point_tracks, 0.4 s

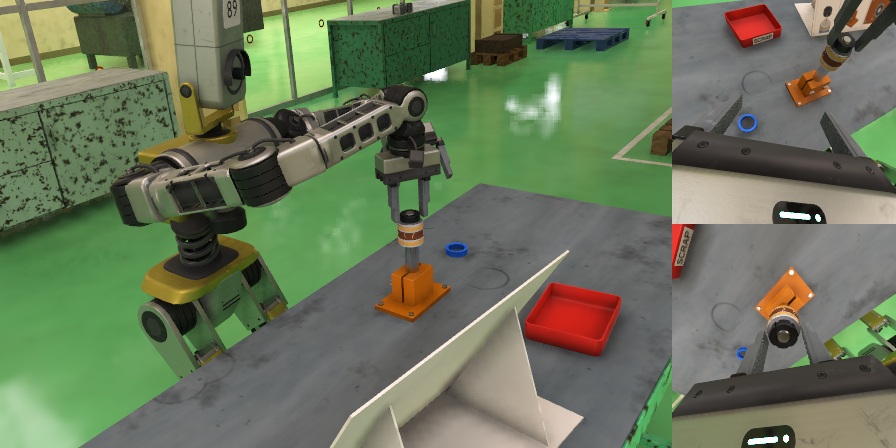R 139 -22 1180, 9 91 40, -94 20 -26, 47. L 186 -102 1346, 26 88 -39, -96 19 -21, 110. Base. Camera 663, -9 -91 -40
0: (406.0, 150.8, 1.132)
1: (424.6, 208.0, 1.189)
2: (392.3, 215.0, 1.172)
10: (404.6, 129.9, 1.393)
11: (393.0, 181.0, 1.333)
12: (449.1, 170.6, 1.359)
base: (0.000, 0.000, 0.000)

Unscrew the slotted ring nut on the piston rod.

0: (406.2, 150.8, 1.132)
1: (424.8, 214.0, 1.163)
2: (392.9, 209.0, 1.198)
